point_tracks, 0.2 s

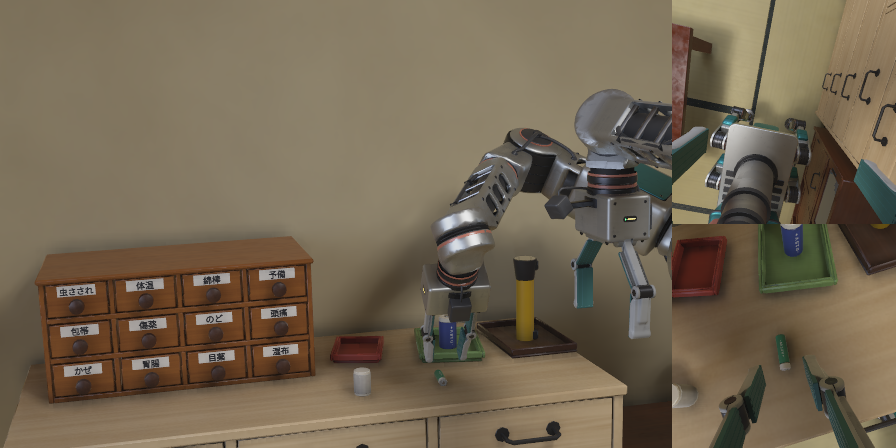R 184 209 1625, -2 73 68, 99 -6 9, 43. L 369 132 1310, 3 98 18, -21 -17 96, 144. Camera 570, -4 -98 -18
0: (452.3, 299.5, 1.543)
1: (426.4, 349.2, 1.623)
2: (463.6, 346.7, 1.628)
10: (610.4, 233.6, 1.289)
11: (581.5, 306.0, 1.389)
12: (640.0, 338.1, 1.231)

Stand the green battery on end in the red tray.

0: (449.9, 309.7, 1.561)
1: (424.4, 358.5, 1.641)
2: (461.3, 356.3, 1.646)
10: (610.3, 233.7, 1.289)
11: (581.5, 306.0, 1.389)
12: (639.9, 338.1, 1.231)
